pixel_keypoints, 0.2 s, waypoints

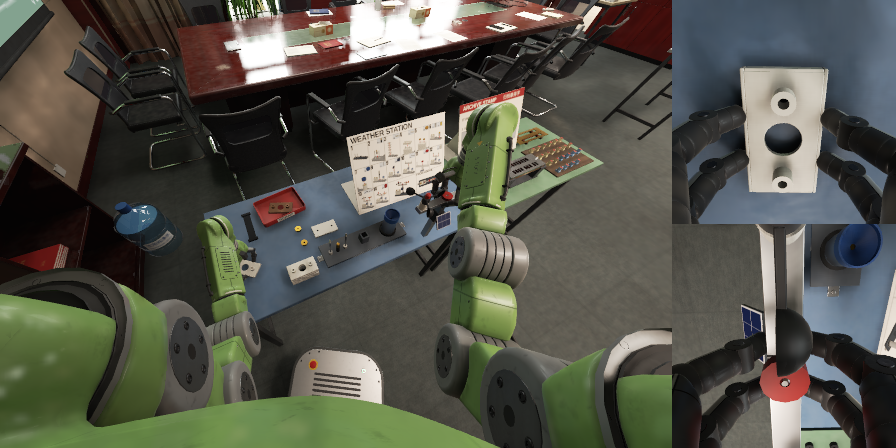R 342 -77 700, 0 57 82, -42 -75 52, 16, tips 18 -15 145, 18 17 145, -18 17 145, -18 -16 145. L -346 162 850, 0 56 83, 26 -80 54, 52, tips 18 33 146, 18 -35 146, -18 -34 146, -18 34 146. Base. Camera 808, 0 -56 -83

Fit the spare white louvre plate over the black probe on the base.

R625417499610465504606458493t500538474i501447454m501448459r501551457 L397540502412553497405573506t500485496i500524494m500522494r500480495 B500500500
